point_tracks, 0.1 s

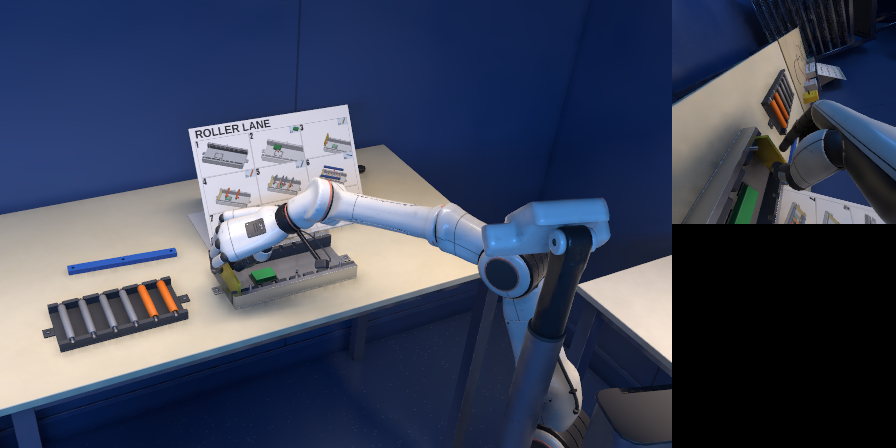R -233 94 1635, -38 42 83, -89 9 -45, 10, tips 21 44 176, 22 89 178, 9 62 99, -14 58 90, -31 56 80. Base. Camera 1054, 7 -83 -55
0: (243.8, 244.5, 1.536)
1: (235.3, 265.1, 1.642)
2: (222.2, 266.8, 1.628)
3: (0.021, 0.044, 0.176)
4: (0.022, 0.089, 0.178)
5: (0.009, 0.062, 0.099)
6: (-0.014, 0.058, 0.090)
7: (-0.031, 0.056, 0.080)
base: (0.000, 0.000, 0.000)

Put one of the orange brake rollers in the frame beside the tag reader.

0: (239.9, 233.4, 1.514)
1: (231.1, 254.6, 1.621)
2: (217.8, 256.1, 1.607)
4: (0.022, 0.088, 0.178)
5: (0.009, 0.062, 0.102)
6: (-0.014, 0.058, 0.092)
7: (-0.030, 0.056, 0.081)
